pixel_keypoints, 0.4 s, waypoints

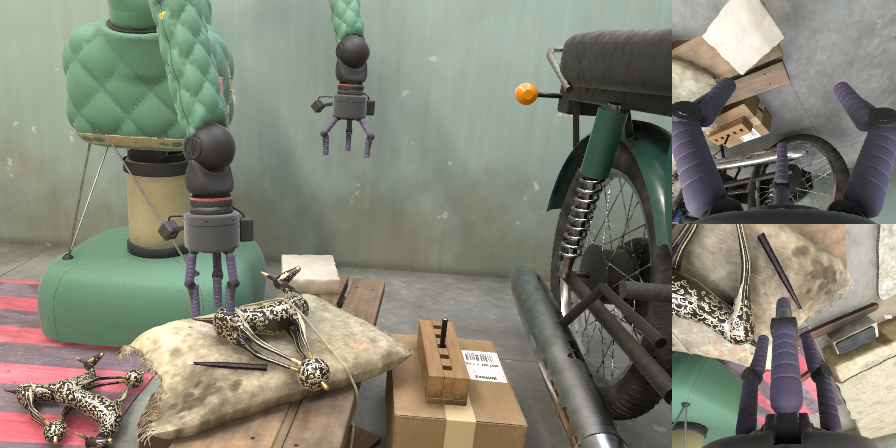R -190 126 877, 0 99 15, 4 15 -99, 47. L 27 -172 1391, -5 96 28, 7 -27 96, 102. Camera 706, 5 -96 -27

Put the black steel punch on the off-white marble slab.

R374509482380615481373632486 L513322500511390500508401500
